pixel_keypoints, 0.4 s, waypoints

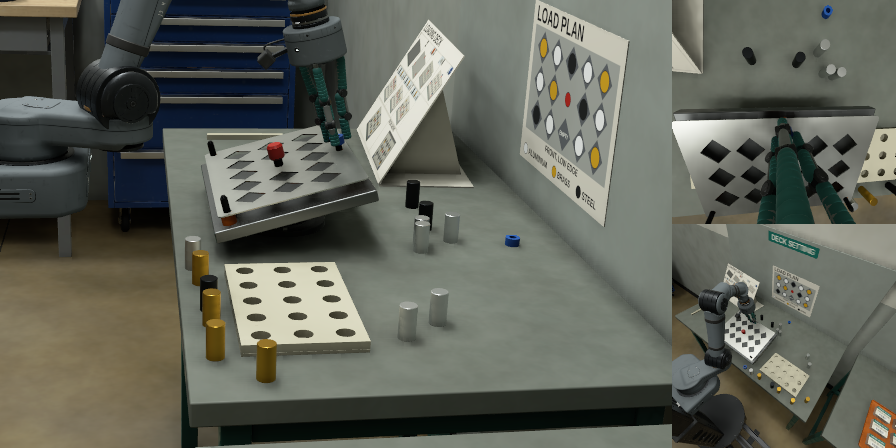R 0 -156 1953, 21 91 35, 78 6 -62, 23. Base. Camera 1483, 5 -94 -33

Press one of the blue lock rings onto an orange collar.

R486280503492377502508379504 B500500500
